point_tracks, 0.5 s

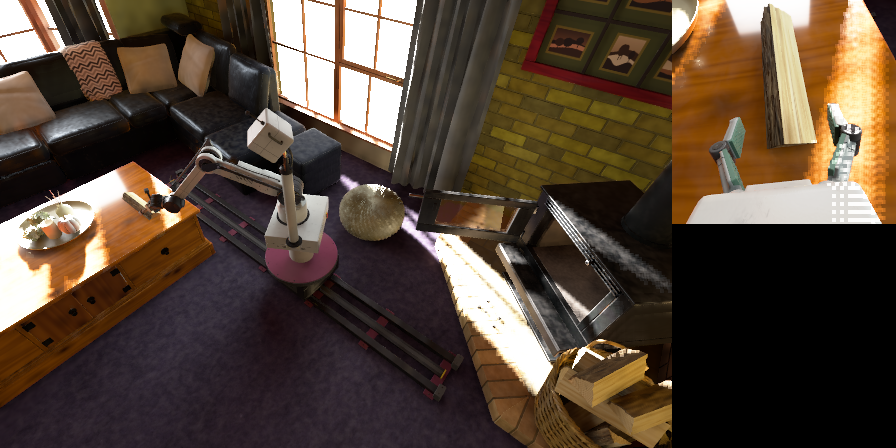R -1181 -98 2243, -60 12 79, 61 -56 56, 106. Base. Camera 1602, 1 -70 -71
0: (152.2, 204.4, 2.148)
1: (139.3, 212.9, 2.208)
2: (157.3, 202.2, 2.278)
base: (0.000, 0.000, 0.000)

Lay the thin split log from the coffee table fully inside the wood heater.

0: (145.3, 201.2, 2.197)
1: (132.4, 209.1, 2.256)
2: (150.4, 198.9, 2.326)
